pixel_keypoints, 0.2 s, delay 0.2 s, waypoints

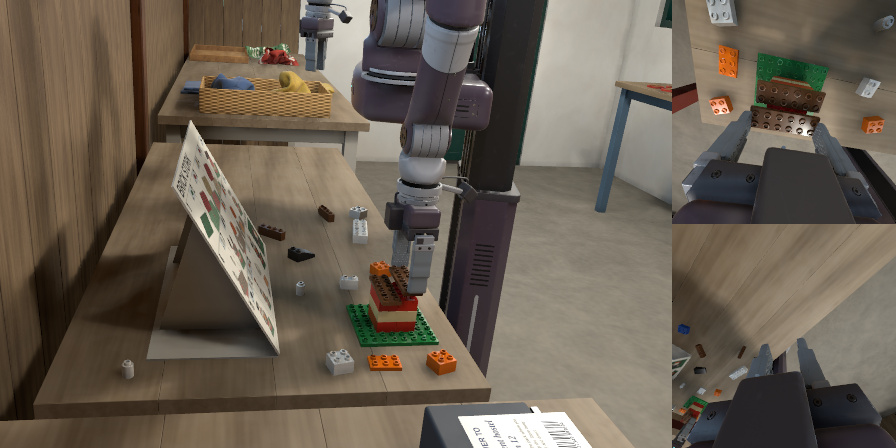R -55 -419 1682, -8 93 35, 44 -29 85, 37. L 117 77 1029, -7 93 35, -17 -36 92, 88. Base. Camera 525, 7 -93 -35

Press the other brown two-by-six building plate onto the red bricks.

R481192500473264500483262500 L579474506562558502579598511 B500500500
